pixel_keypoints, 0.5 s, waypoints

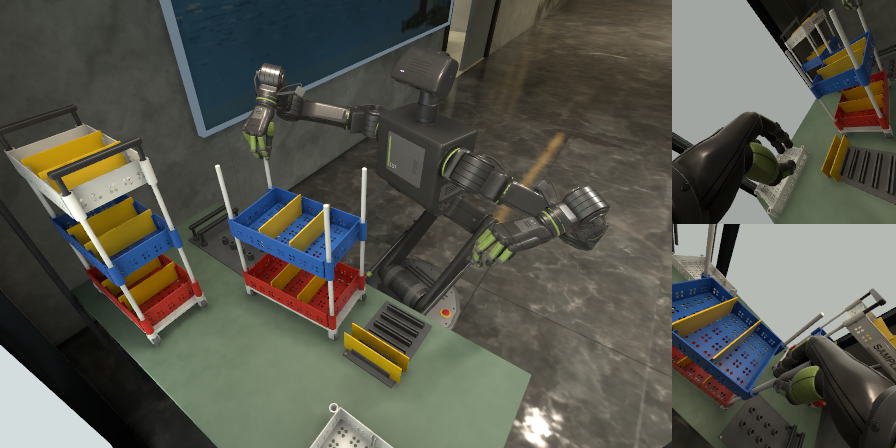R -210 -208 1098, 1 80 60, -40 56 -73, 2, tips 15 38 124, 24 53 125, 6 57 125, -10 43 56, -22 42 51. L 334 81 824, -36 75 55, 92 18 35, 16, tips 15 -31 124, 24 -63 126, 6 -62 125, -10 -41 66, -21 -39 60. Base. Camera 1002, -2 -76 -64

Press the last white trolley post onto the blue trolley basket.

R426351516432406511429408517t500510497i499496498m500494497r500500500l501500501 L682492500655554502640550499t500501500i500499500m500499500r500500500l500500500 B500500500
